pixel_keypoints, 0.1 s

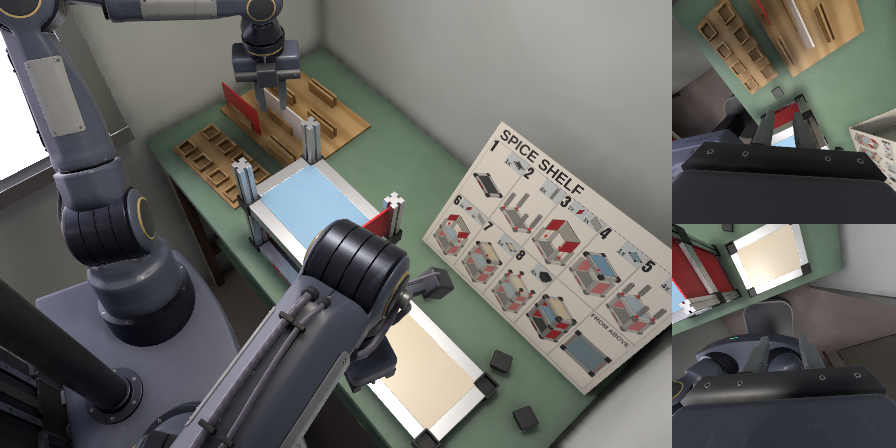R 15 157 612, -1 53 85, 41 77 -48, 42. L -117 -225 967, 0 54 84, 100 -7 4, 26. Base. Camera 1746, 0 -53 -85

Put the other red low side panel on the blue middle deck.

R515640500 L421239552440311549417316546 B500500500
